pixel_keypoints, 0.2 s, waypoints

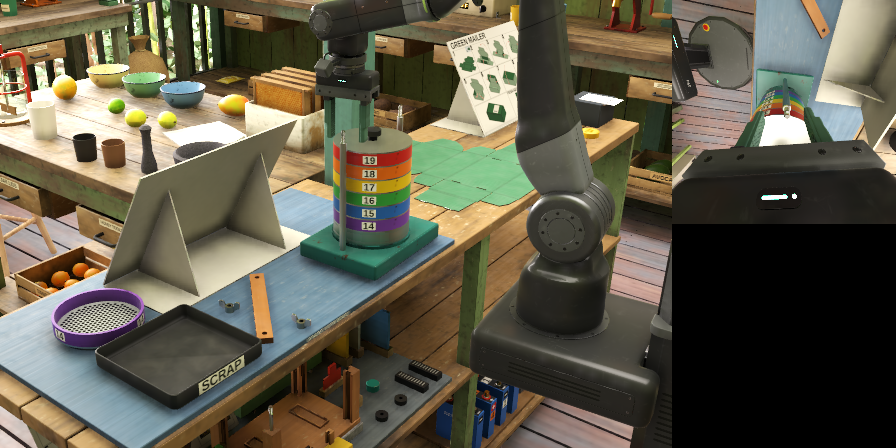R 21 -173 1551, 0 91 42, -91 -18 37, 56. Camera 796, 0 -91 -42

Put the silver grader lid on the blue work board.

R531225525547322521515313527
